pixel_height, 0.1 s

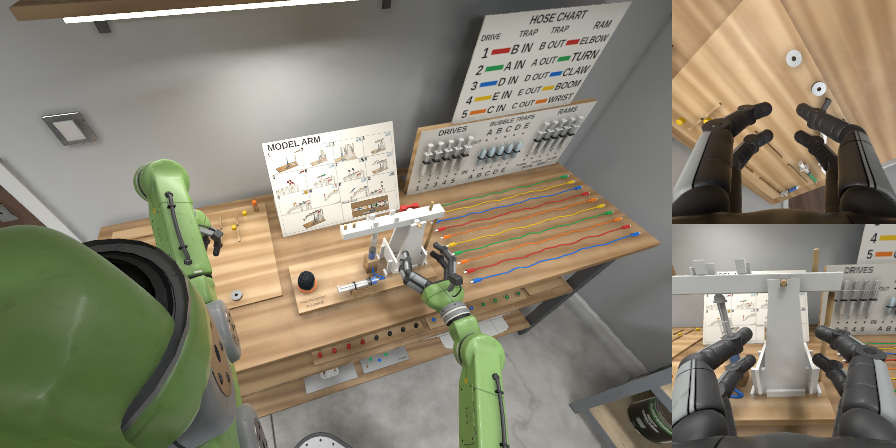R 216 629 445, -28 0 96, 96 0 28, 69, tips 19 -42 146, 18 43 147, -18 43 147, -18 -44 147. L -333 626 440, -2 100 3, -36 2 -93, 26, tips 18 21 147, 18 -21 147, -18 -21 147, -18 21 147. Base. Head 29 49. Camera 774, 0 75 66, 100 0 0

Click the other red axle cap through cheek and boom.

R420255145500500500501t500500500i500500500m500500500r500500500 L183270128500468499499i500500500m500500500r500500500 B500500500 E501500
